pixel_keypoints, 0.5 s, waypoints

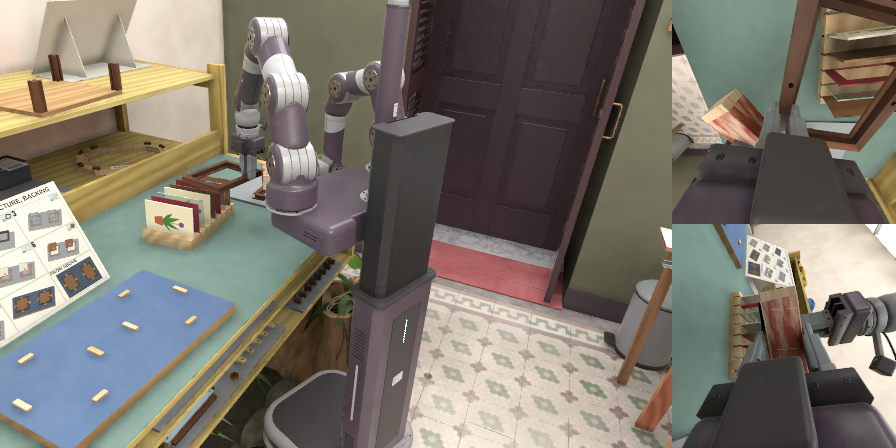R -199 -151 1581, -82 21 -54, 7 -89 -45, 49. L -270 -155 1559, -6 89 45, -84 -29 46, 15. Base. Camera 786, 6 -89 -46

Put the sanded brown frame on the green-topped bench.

R494416513463438515463412517 L413368499411423498416425502 B500500500
